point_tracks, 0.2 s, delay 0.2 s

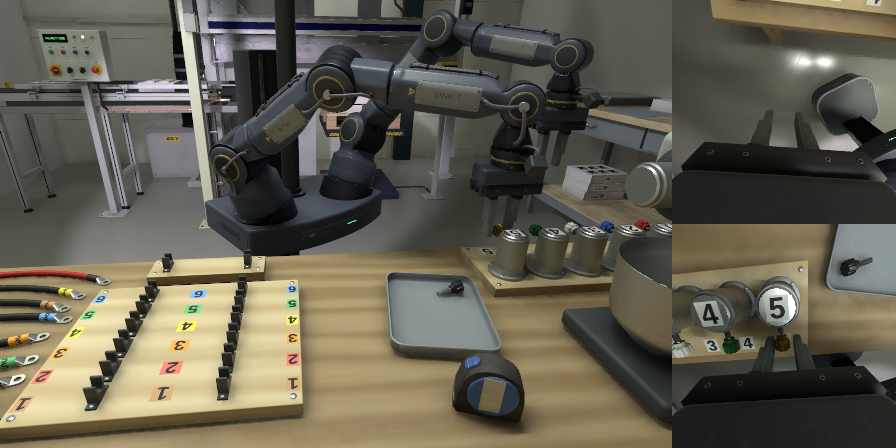R 298 9 729, 0 91 41, -99 4 -10, 26. L 491 -147 917, -1 91 41, -99 4 -10, 31. Camera 1231, 1 -91 -41
0: (508.1, 164.6, 0.680)
1: (508.2, 227.3, 0.731)
2: (484.5, 228.4, 0.727)
10: (558.9, 106.2, 0.868)
11: (536.3, 159.8, 0.914)
12: (556.7, 159.4, 0.920)

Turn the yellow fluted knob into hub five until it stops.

0: (509.9, 163.2, 0.680)
1: (509.4, 226.1, 0.731)
2: (486.1, 227.0, 0.727)
10: (558.9, 106.5, 0.868)
11: (536.3, 160.2, 0.914)
12: (556.7, 159.7, 0.919)
